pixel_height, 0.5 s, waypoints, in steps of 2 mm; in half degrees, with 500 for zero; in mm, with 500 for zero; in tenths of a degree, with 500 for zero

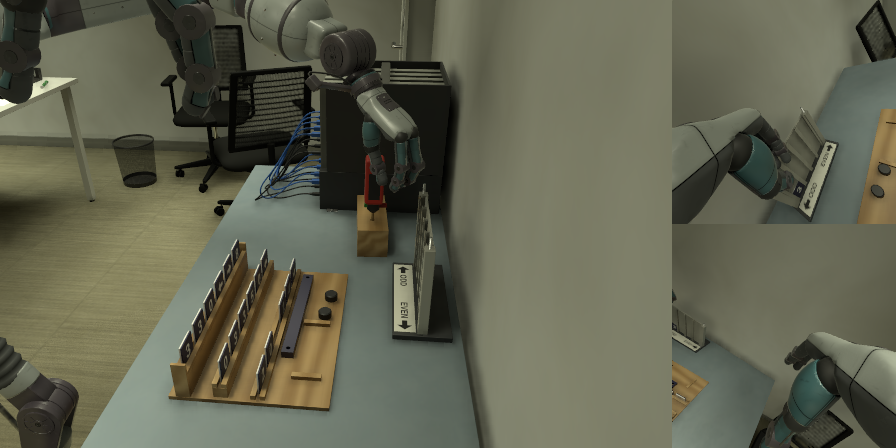R -170 94 398, 0 100 0, 100 0 -8, 119, tips 21 -14 152, 30 130 154, 6 130 155. L 103 407 944, 4 100 -2, -74 5 68, 14, tips 21 -40 153, 29 -75 155, 6 -75 155. Base. Camera 1433, 0 47 88, 100 0 0

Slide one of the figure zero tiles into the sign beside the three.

R105082670t500500500 L356189505502569500499t500499500i500500500m500500500 B500500500
